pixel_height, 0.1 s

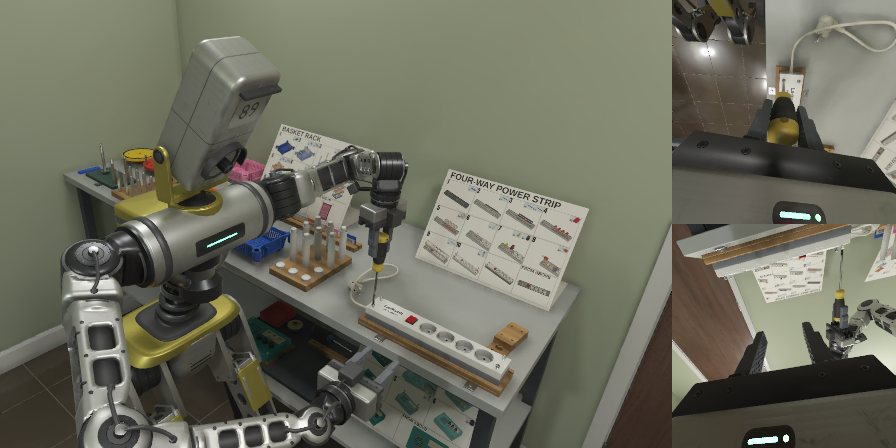R 119 647 721, 62 0 79, -78 1 62, 50. L 134 573 1019, 0 100 0, 74 0 67, 33. Base. Camera 793, 2 45 89, 100 -5 0

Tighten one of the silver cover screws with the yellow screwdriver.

R379359146500500500500 L378247222500496500490 B500500500
